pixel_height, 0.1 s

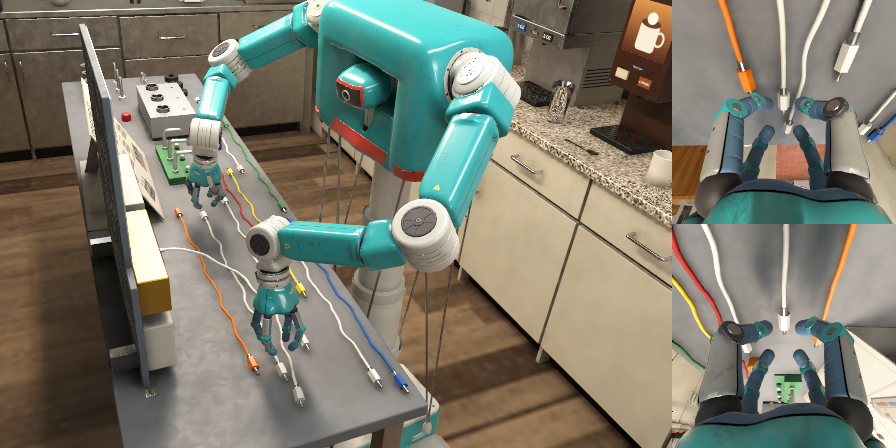R -293 813 1411, -10 97 22, -93 -17 34, 37, tips 0 -26 123, 25 0 123, 0 25 123, -25 0 123. L -56 818 885, 11 97 -22, 38 17 91, 37, tips 0 25 123, 25 0 123, 0 -25 123, -25 0 123. Base. Camera 881, 3 52 85, 100 -6 0

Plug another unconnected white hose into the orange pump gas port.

R204205047500500500501i501500500m500501500r500500500 L278342063500500500499t500500500i499500500m500500500r500500500
